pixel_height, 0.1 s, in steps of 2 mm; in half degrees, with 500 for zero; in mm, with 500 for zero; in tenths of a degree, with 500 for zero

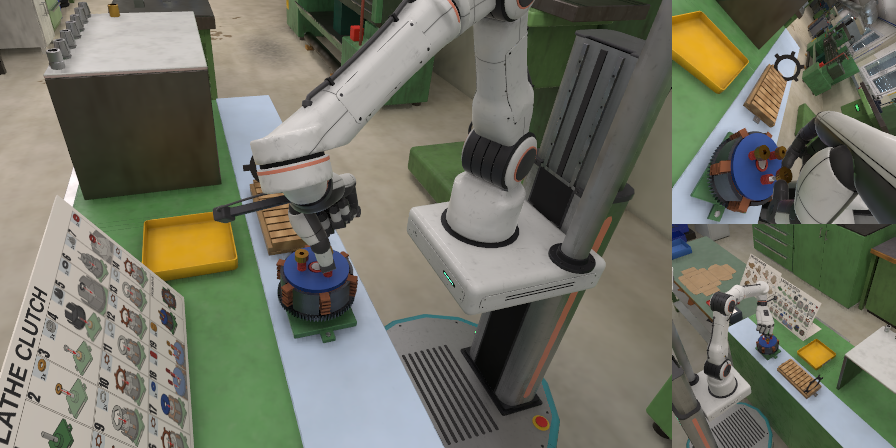R 7 517 624, 31 95 1, -8 2 100, 10, tips 25 43 154, 26 84 156, 9 64 89, -15 61 80, -31 59 72. Base. Camera 1498, 2 59 81, 100 -4 0

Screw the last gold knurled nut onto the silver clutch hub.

R328252493505525511490t500504499i501495498m500500500r500501500l501500500 B500500500
